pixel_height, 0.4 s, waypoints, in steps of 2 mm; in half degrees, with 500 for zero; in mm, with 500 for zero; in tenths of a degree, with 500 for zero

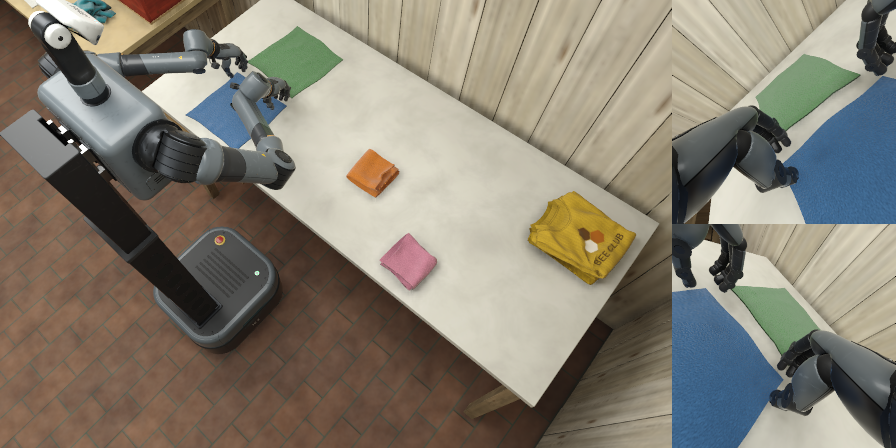R -276 1373 1161, -1 100 0, 40 0 91, 31, tips 17 23 124, 26 71 124, 6 70 125, -15 71 121. L -425 1370 1304, -1 100 0, -74 -1 -68, 32, tips 17 -22 124, 26 -70 125, 6 -71 124, -15 -71 121. Base. Camera 2230, -4 90 44, 100 4 0

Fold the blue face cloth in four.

R273101416500516500501t500500500i500500500m500499499r500500500 L235074416500500500501t500500500i500500500m500499501r500500500 B500500500
